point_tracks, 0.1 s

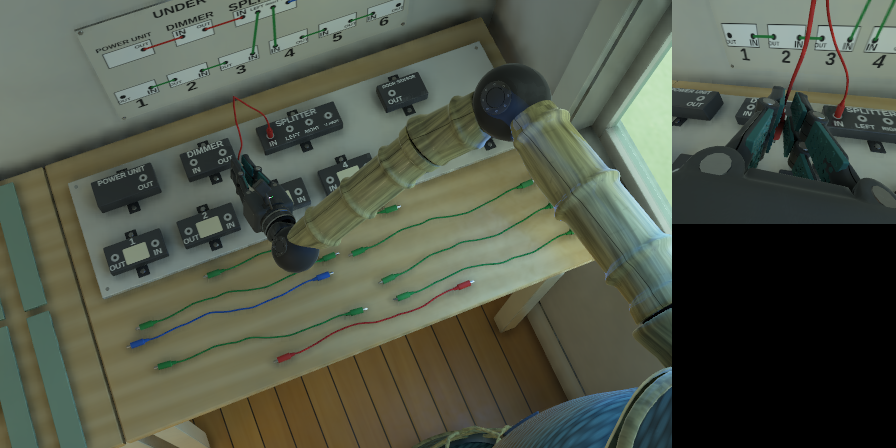R -186 -106 1594, -49 -66 57, 87 -28 41, 11. Camera 1571, 0 -35 -94
0: (267.7, 208.7, 1.525)
1: (233.9, 171.5, 1.588)
2: (248.1, 167.5, 1.601)

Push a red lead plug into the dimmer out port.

0: (251.1, 205.1, 1.552)
1: (225.7, 158.9, 1.604)
2: (235.4, 155.7, 1.608)
